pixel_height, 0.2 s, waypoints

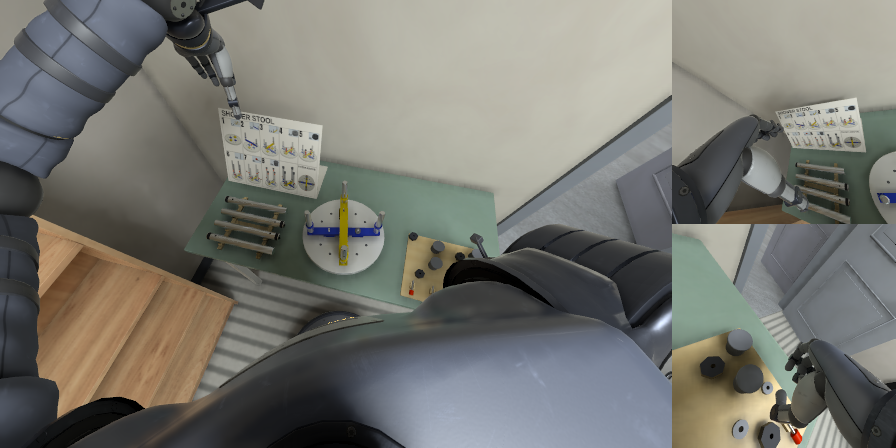R 499 753 191, 0 100 0, 99 0 15, 18, tips 16 24 107, 17 70 108, 6 43 74, -10 40 66, -21 40 59. L -211 280 447, 0 100 0, 34 0 -94, 96, tips 15 12 123, 21 -106 124, 4 -106 125, -13 -107 122, -28 -104 102. Base. Head -20 62. Camera 819, 0 88 47, 100 0 0

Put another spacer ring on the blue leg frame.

R481279055500500500501t500500501m500500499r500500500l499500499 L231094539 B500500500 E501500
